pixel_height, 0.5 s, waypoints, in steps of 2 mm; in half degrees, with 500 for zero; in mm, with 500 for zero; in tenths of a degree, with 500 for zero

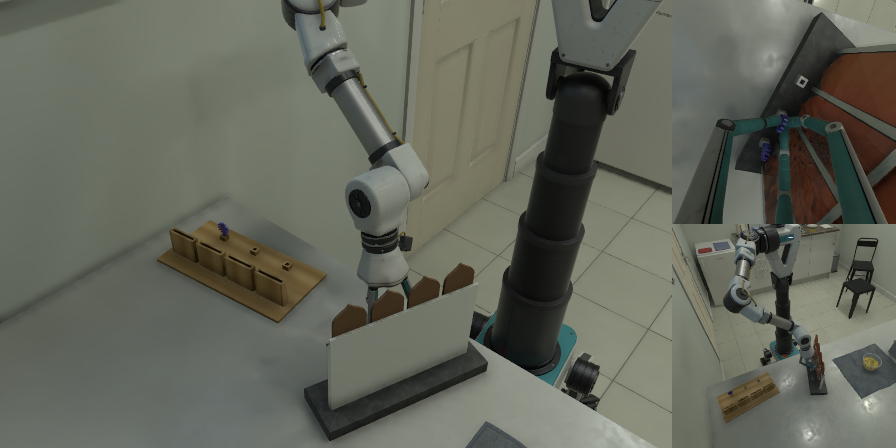R 91 857 754, 11 97 -23, 44 -25 -86, 2, tips 0 -11 199, 4 4 199, -5 4 199. Base. Camera 1682, 0 61 79, 100 1 0

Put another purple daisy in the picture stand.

R392353409500500500498t500511496i488492494m512493494 B500500500
